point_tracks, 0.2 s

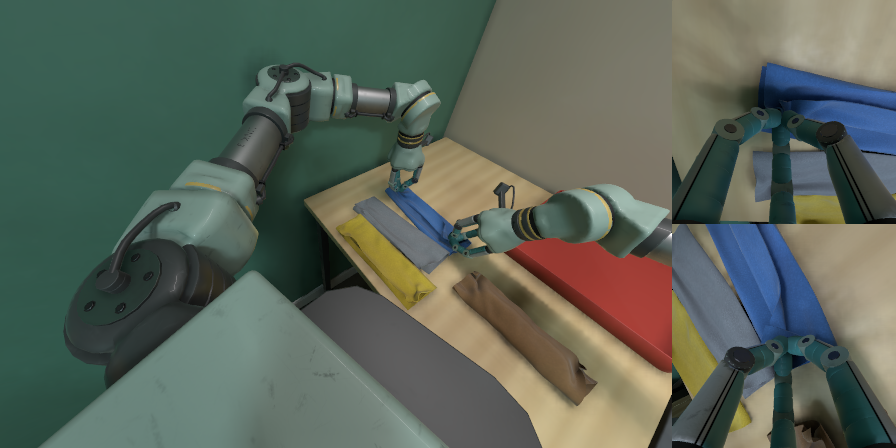R 292 34 551, -35 21 91, 70 70 11, 0, tips 0 -2 147, 5 7 147, -9 4 143. L 191 -111 670, 7 61 79, 93 23 -27, 0, tips 0 4 148, 8 -6 147, -4 -6 146. Base. Camera 482, 0 -64 -77
0: (504.5, 227.6, 0.442)
1: (451.2, 233.9, 0.550)
2: (456.4, 239.5, 0.553)
3: (0.000, -0.002, 0.147)
4: (0.005, 0.007, 0.147)
5: (-0.009, 0.004, 0.143)
10: (405.9, 151.4, 0.576)
11: (402.3, 186.6, 0.668)
12: (395.6, 185.4, 0.673)
13: (0.000, 0.004, 0.148)
14: (0.008, -0.006, 0.147)
15: (-0.004, -0.006, 0.146)
base: (0.000, 0.000, 0.000)

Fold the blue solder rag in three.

0: (502.8, 229.0, 0.442)
1: (449.8, 234.9, 0.551)
2: (455.4, 240.8, 0.553)
3: (0.000, 0.010, 0.140)
4: (-0.009, -0.005, 0.137)
5: (-0.004, 0.003, 0.141)
10: (405.5, 153.2, 0.577)
11: (401.6, 188.2, 0.669)
12: (394.1, 186.3, 0.675)
13: (0.000, -0.010, 0.140)
14: (-0.007, 0.004, 0.138)
15: (0.009, 0.005, 0.137)
